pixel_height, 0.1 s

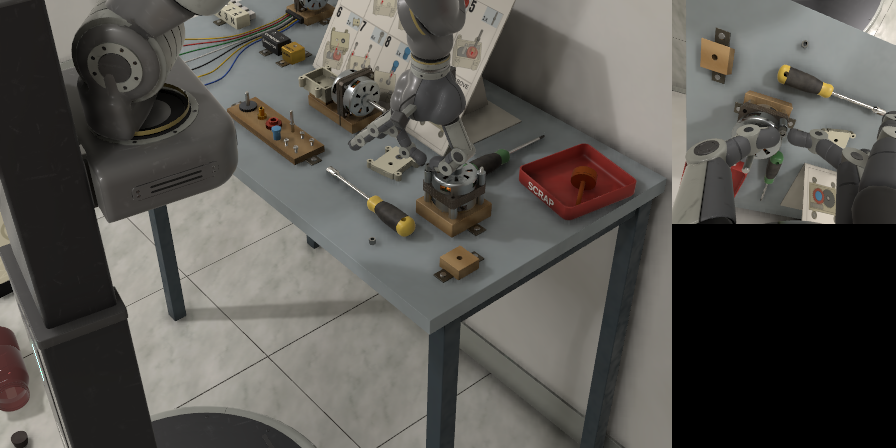R 112 946 1331, 0 100 0, -80 0 61, 8, tips 0 -17 158, 30 124 158, 0 14 160, -30 116 165. Camera 1046, -2 62 78, 100 4 0

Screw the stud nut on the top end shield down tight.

R427164099500500500501t500500500i500501499m500500500r500505496
